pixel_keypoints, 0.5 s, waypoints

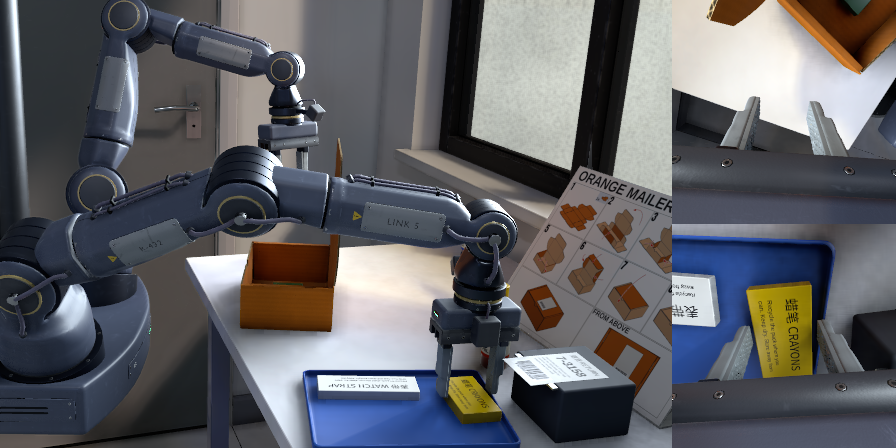R 181 221 1067, -6 96 28, 97 -1 23, 61. L -90 -78 1532, 3 98 21, -80 15 -58, 44. Base. Camera 1328, 5 -96 -28

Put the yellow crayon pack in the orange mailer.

R630624499 L451349500 B500500500
